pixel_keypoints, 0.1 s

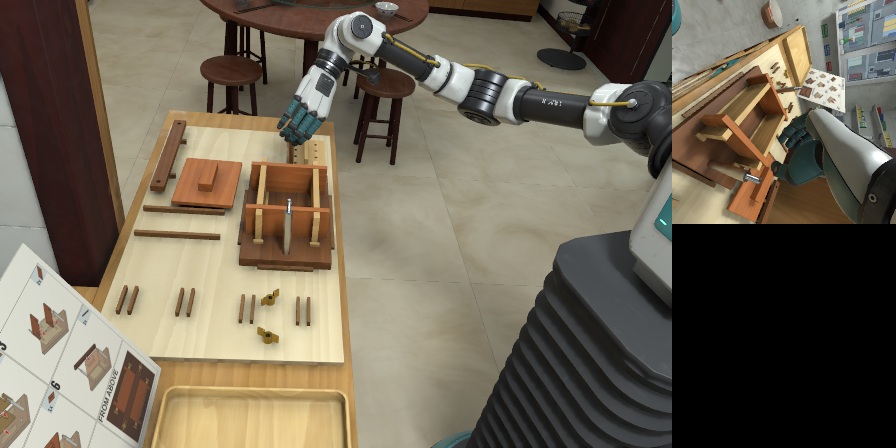R -87 -190 1163, -63 59 51, 5 68 -73, 30, tips 15 24 124, 21 70 125, 4 69 125, -12 70 122, -28 72 109. Base. Camera 777, 10 -77 -63

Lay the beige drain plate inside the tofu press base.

R493281494462334502459353496t500500500i500500500m500500500r500500500l500500500
